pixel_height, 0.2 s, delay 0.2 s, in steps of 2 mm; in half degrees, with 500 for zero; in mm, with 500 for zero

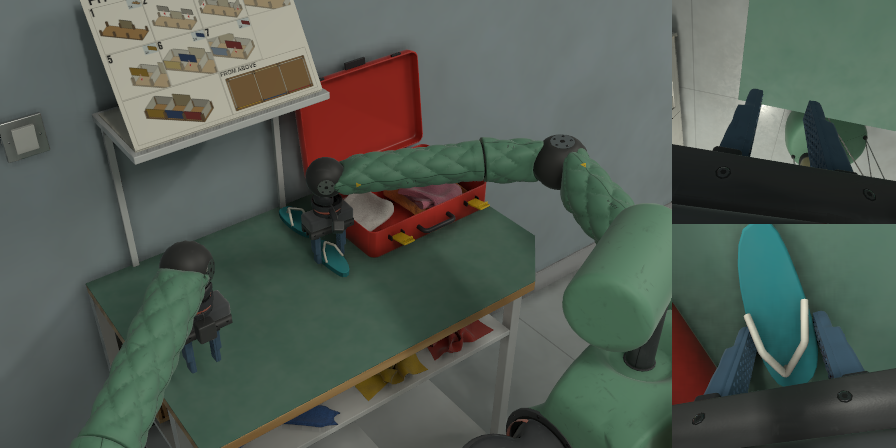R -55 1162 1511, 0 100 0, -86 0 -50, 50. L -270 1036 1050, 0 100 0, 83 0 56, 37. Camera 1978, -2 58 81, 100 3 0

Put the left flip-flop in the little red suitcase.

R330238432501501500496 L203358471
